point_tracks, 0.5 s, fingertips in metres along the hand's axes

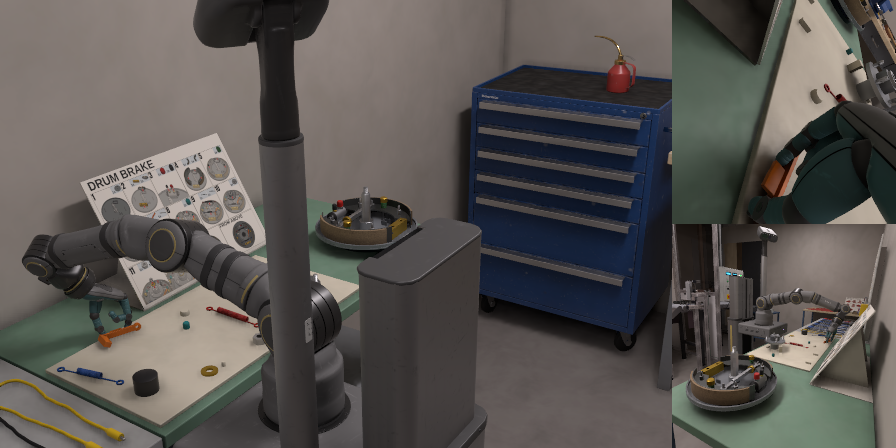R -440 211 1637, 11 96 27, 82 -24 52, 20, tips 13 16 104, 12 62 105, 5 37 63. Base. Camera 1689, -3 -92 -38
0: (103.0, 272.2, 1.605)
1: (104.6, 331.9, 1.627)
2: (123.9, 325.7, 1.648)
3 thumb: (0.013, 0.016, 0.104)
4 index: (0.012, 0.062, 0.105)
5 middle: (0.005, 0.037, 0.063)
base: (0.000, 0.000, 0.000)

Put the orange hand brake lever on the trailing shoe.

0: (103.1, 273.1, 1.606)
1: (106.6, 332.1, 1.629)
2: (122.0, 327.2, 1.646)
3 thumb: (0.013, 0.023, 0.104)
4 index: (0.013, 0.056, 0.105)
